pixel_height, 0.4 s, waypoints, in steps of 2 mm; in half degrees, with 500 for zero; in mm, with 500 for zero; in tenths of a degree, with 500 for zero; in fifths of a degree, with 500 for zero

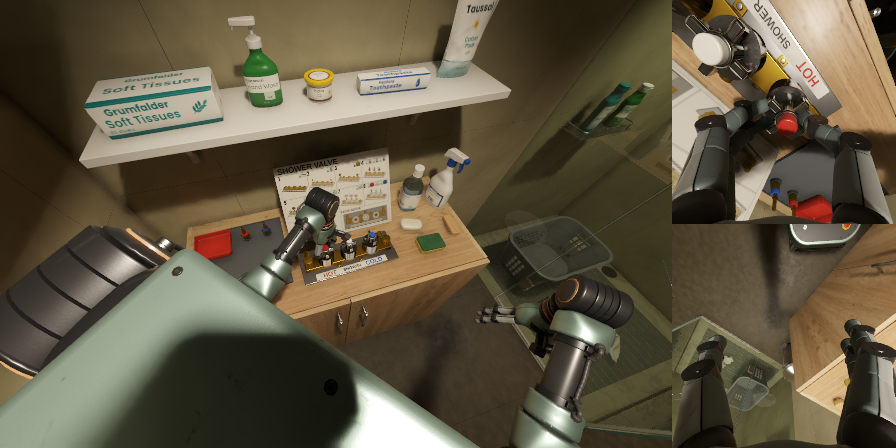R 434 648 137, 0 100 0, -85 0 53, 126, tips 0 -75 146, 12 74 147, -12 74 147. L -35 718 415, 0 100 0, -44 0 -90, 29, tips 0 23 145, 12 -23 146, -12 -23 146. Base. Head 32 54. Camera 1661, 0 81 59, 100 0 0

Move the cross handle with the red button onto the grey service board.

R510331506 L325248472500500500486t500486495i500512497m500512497 B500500500
